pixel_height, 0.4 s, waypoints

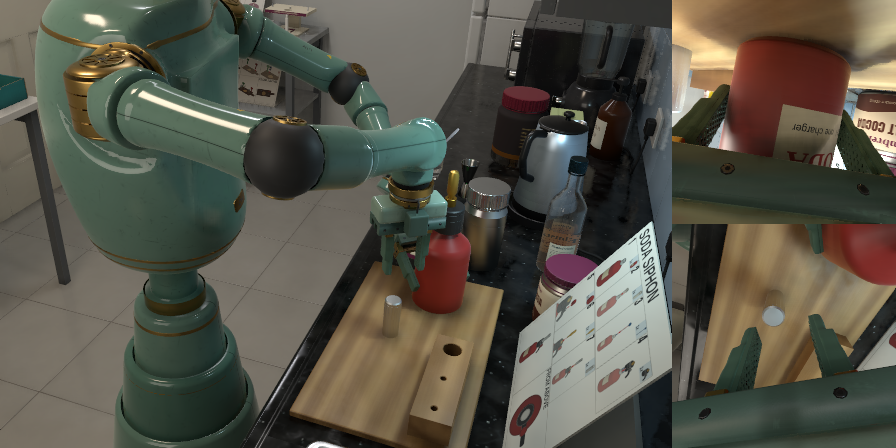R 133 591 902, 1 100 0, 96 -1 26, 46. L 215 681 993, 32 48 -82, 93 0 36, 92. Base. Camera 740, 2 50 87, 100 -4 0

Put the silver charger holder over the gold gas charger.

R394283116500480500500 L438277060500500500490 B500500500
